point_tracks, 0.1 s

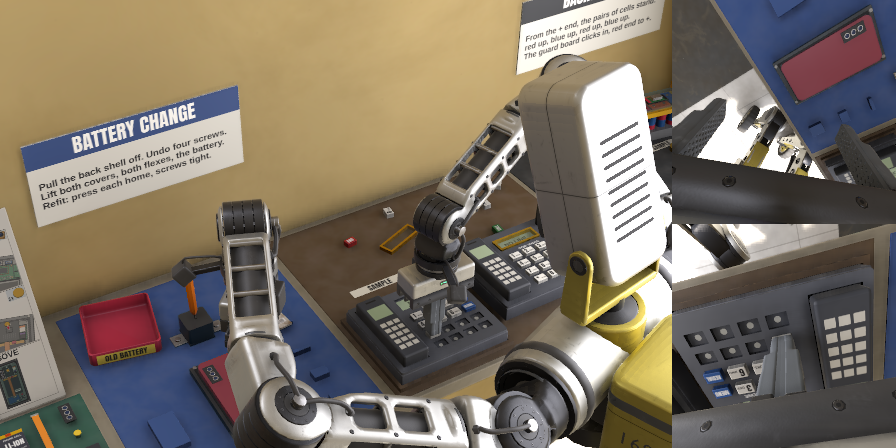R 152 159 1756, 1 80 60, -87 30 -39, 0. L -112 167 1523, 1 80 60, 23 -59 77, 110. Base. Camera 1235, -1 -80 -60
0: (435.6, 265.2, 1.684)
1: (437.4, 322.5, 1.760)
2: (426.7, 326.7, 1.752)
10: (247.4, 278.3, 1.451)
11: (266.1, 314.7, 1.573)
12: (238.7, 379.3, 1.473)
base: (0.000, 0.000, 0.000)

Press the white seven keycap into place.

0: (435.1, 273.4, 1.693)
1: (437.0, 330.0, 1.769)
2: (426.3, 334.3, 1.762)
10: (247.5, 278.6, 1.451)
11: (266.2, 315.0, 1.574)
12: (238.8, 379.7, 1.473)
